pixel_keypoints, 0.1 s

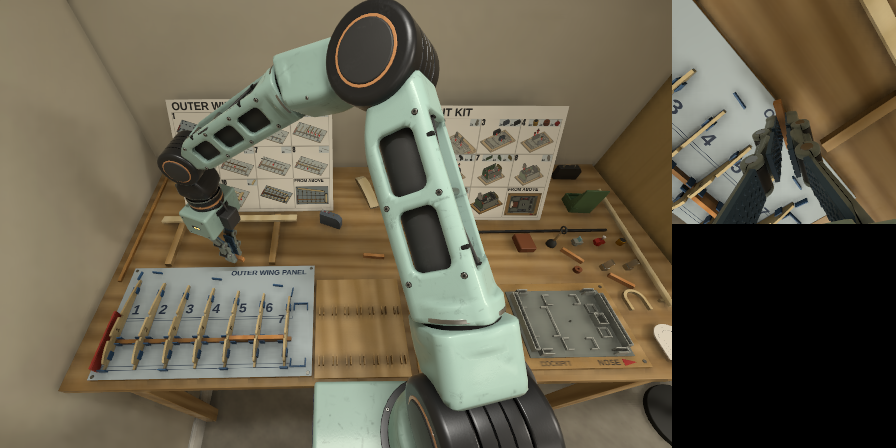R -241 66 726, 0 62 79, 37 -73 57, 7. Base. Head -1 52. Camera 1536, 0 -62 -78

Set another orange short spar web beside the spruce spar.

R372524446387577455391565451 B500500500
